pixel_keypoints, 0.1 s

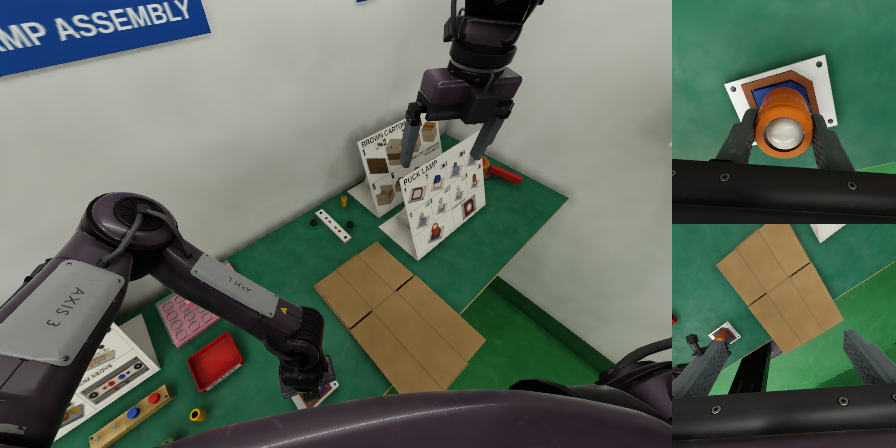R 169 -111 415, 0 63 78, 99 -12 10, 110. L -60 381 625, 0 63 78, 95 -24 19, 48. Base. Camera 781, 0 -63 -78

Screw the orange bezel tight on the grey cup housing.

R635274500 L470722502487732497462739507 B500500500
